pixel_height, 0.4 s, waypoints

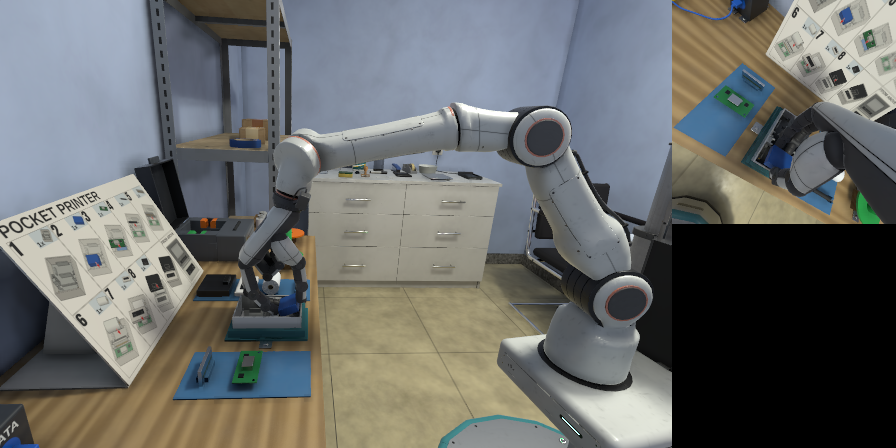R -86 367 639, 37 93 3, -93 38 -5, 35, tips 22 38 177, 33 94 178, 8 94 178, -14 60 80, -31 59 72. Camera 426, 1 30 95, 100 -4 0

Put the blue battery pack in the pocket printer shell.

R285302052500500500485t501510498i500495499m501495498r499501499l501500501
